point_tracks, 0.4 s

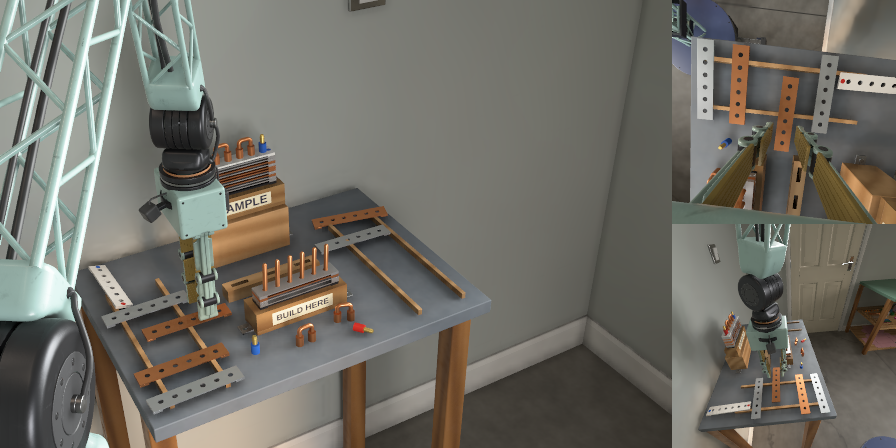R -235 128 1562, 1 85 53, -47 -47 75, 44. Base. Camera 1795, -1 -85 -53
0: (194.1, 238.9, 1.498)
1: (206.9, 306.2, 1.538)
2: (193.8, 286.9, 1.586)
base: (0.000, 0.000, 0.000)

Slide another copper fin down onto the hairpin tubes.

0: (194.8, 241.8, 1.500)
1: (207.6, 308.9, 1.541)
2: (194.5, 289.4, 1.589)
